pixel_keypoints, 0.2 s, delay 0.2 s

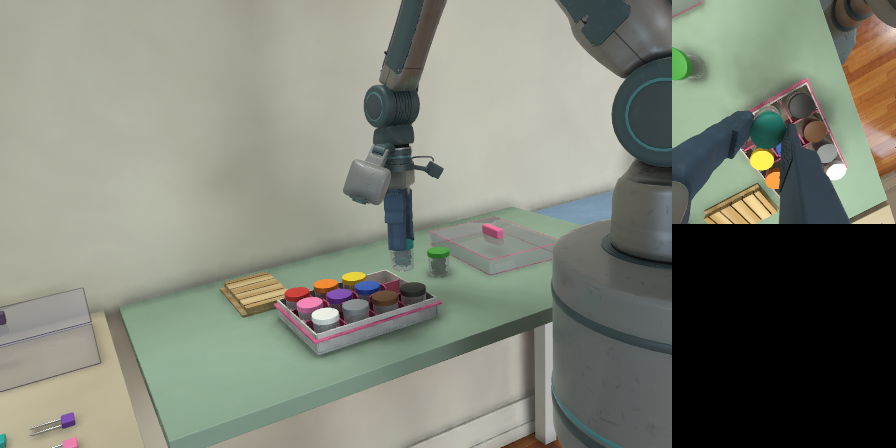R 114 35 1110, 7 98 17, -34 19 -92, 39. Base. Camera 482, -10 -95 -28

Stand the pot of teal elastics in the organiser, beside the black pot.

R550439496557531493549541498 B500500500
